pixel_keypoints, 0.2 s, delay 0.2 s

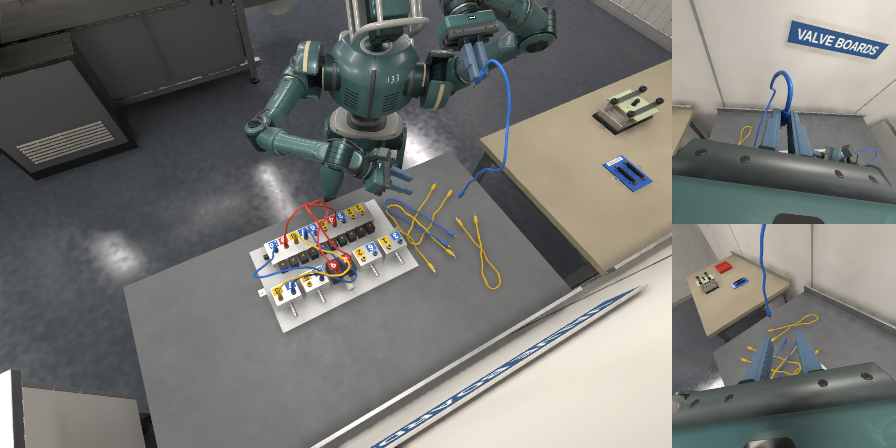R 192 -105 916, 88 29 37, -7 86 -50, 32. L 299 -315 720, 23 97 -7, -96 22 -15, 11. Base. Camera 1955, 1 -50 -87

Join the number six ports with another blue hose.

R569408544600426550600447551 L626194500636275501646272499 B500500500
